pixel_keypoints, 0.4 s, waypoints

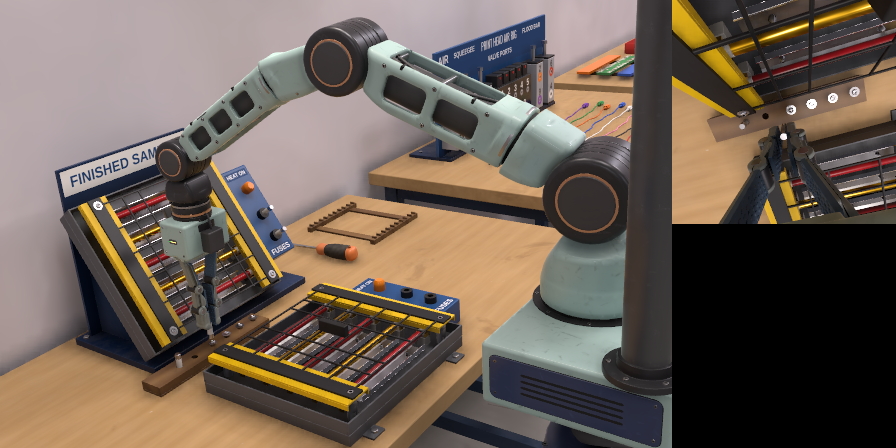R -218 154 1400, 8 93 36, 61 -33 72, 9. Base. Camera 714, -8 -93 -36

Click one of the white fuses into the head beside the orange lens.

R447467523449567526459562519
